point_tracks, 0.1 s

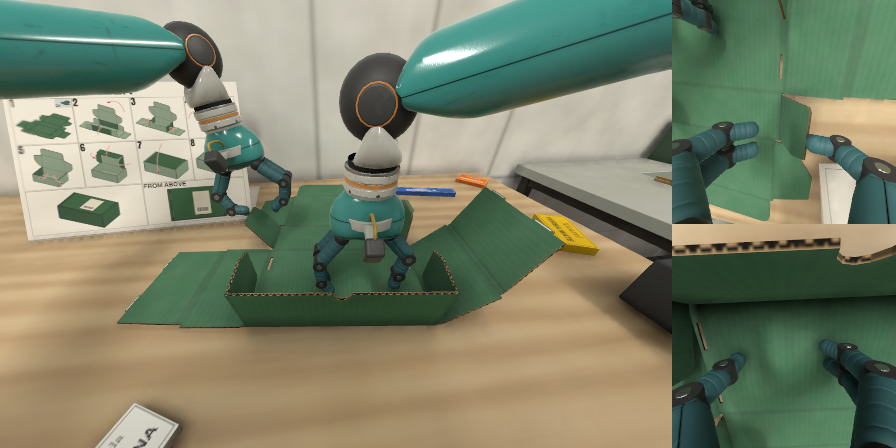R 36 84 334, -1 84 55, -100 0 -2, 83, tips 0 -51 145, 12 46 146, -12 52 146. L -137 -23 415, 22 82 53, -98 19 10, 45, tips 0 30 130, 12 -32 131, -12 -32 131. Base. Head 0 33. Camera 270, 0 -84 -54
0: (366.4, 209.3, 0.268)
1: (393.5, 279.2, 0.335)
2: (324.7, 279.5, 0.333)
3: (0.000, -0.051, 0.145)
4: (0.012, 0.046, 0.146)
5: (-0.012, 0.052, 0.146)
10: (231.1, 145.4, 0.352)
11: (244.4, 214.0, 0.418)
12: (277.6, 207.0, 0.411)
13: (0.000, 0.030, 0.130)
14: (0.012, -0.032, 0.131)
15: (-0.012, -0.032, 0.131)
base: (0.000, 0.000, 0.000)
head: (0.000, 0.577)

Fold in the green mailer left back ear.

0: (367.6, 221.4, 0.277)
1: (392.9, 287.6, 0.343)
2: (328.1, 288.0, 0.341)
3: (0.000, -0.048, 0.146)
4: (0.012, 0.046, 0.147)
5: (-0.012, 0.050, 0.147)
10: (224.5, 146.3, 0.354)
11: (238.7, 214.5, 0.420)
12: (272.8, 207.2, 0.413)
13: (0.000, 0.032, 0.131)
14: (0.012, -0.033, 0.131)
15: (-0.012, -0.032, 0.130)
